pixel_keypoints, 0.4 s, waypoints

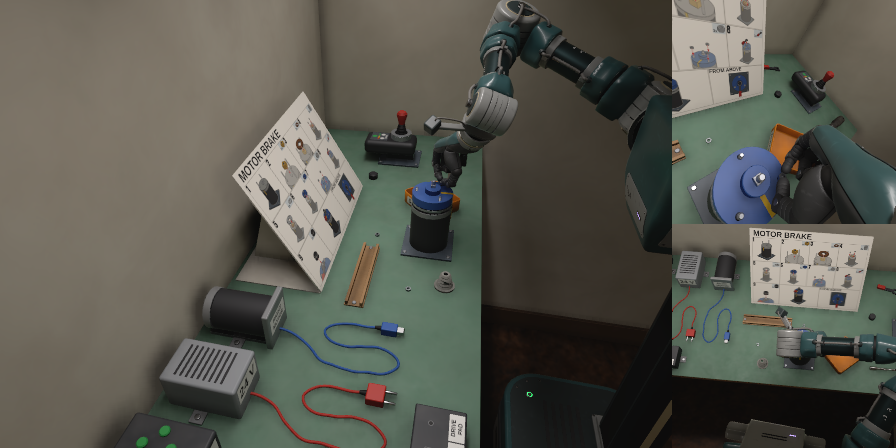R 232 -86 1009, -3 85 52, -22 -52 83, 0, tips 17 35 106, 19 55 108, 7 44 66, -10 42 59, -22 41 54. Base. Camera 682, -4 -80 -59

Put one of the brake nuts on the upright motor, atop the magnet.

R611366494606447500604437505t500499500i500501500m500500501r501500500l500499500 B500501500
